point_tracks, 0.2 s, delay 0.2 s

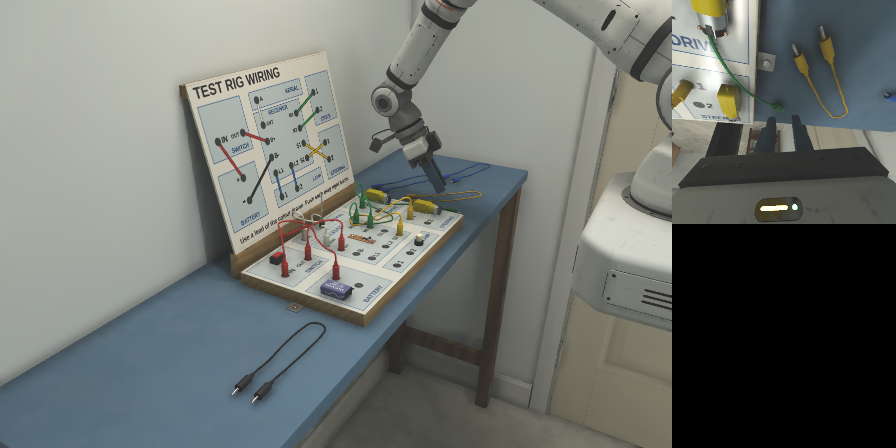R 232 -88 1268, 51 82 25, 23 -41 88, 22. Base. Camera 1346, 0 -90 -43
0: (413.4, 137.3, 1.237)
1: (438.1, 186.9, 1.249)
2: (439.4, 180.3, 1.286)
base: (0.000, 0.000, 0.000)

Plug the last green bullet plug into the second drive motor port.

0: (416.1, 142.0, 1.223)
1: (442.6, 190.3, 1.244)
2: (440.6, 183.3, 1.282)
